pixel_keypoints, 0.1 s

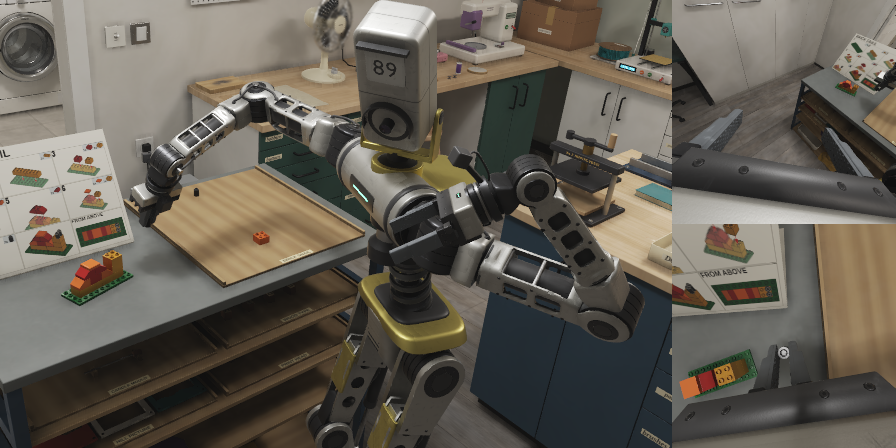R -462 -12 1801, -39 63 67, 67 -31 68, 14. L 94 22 1096, -89 40 22, 7 -35 93, 110. Base. Camera 985, 7 -88 -47

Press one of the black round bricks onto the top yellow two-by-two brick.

R309453475294505478301500473 L636472500 B500500500
